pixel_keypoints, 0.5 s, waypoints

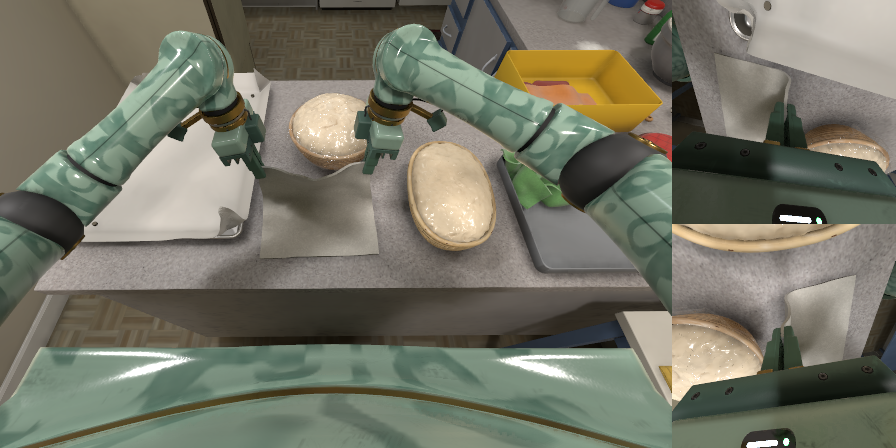R 65 -116 570, -15 54 83, 5 84 -54, 3. L -152 -106 564, 18 53 83, -4 -84 54, 3. Base. Head 0 60. Camera 548, 0 -50 -87

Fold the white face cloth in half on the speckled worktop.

R552352449533412472535430470 L391358456423416477421434475
